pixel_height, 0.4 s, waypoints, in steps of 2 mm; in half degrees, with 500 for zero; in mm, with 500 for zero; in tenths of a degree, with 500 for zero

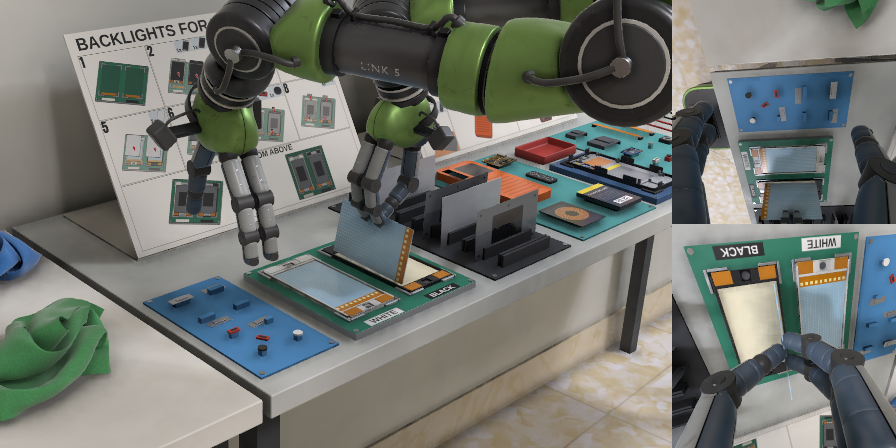R 65 479 1164, -21 97 -15, -73 -26 -63, 0, tips 0 -6 145, 12 6 146, -12 7 146. L -107 433 1005, 0 100 0, -56 1 83, 126, tips 0 75 145, 12 -74 147, -12 -74 147. Base. Camera 1366, 1 39 92, 100 -3 0

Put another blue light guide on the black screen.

R377214442499500500500t500509495i500491496m500493497 L224223467 B500500500
